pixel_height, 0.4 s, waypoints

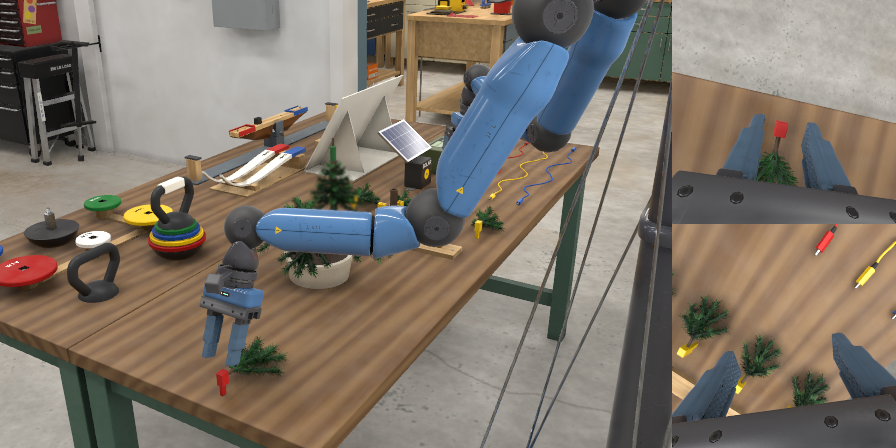R 347 602 1904, -11 99 7, 96 9 26, 94. L -206 680 1044, -21 92 -34, -88 -2 48, 40. Base. Camera 763, 0 39 92, 100 1 0

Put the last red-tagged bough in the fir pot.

R462156160 L221361067498504498500 B500500500
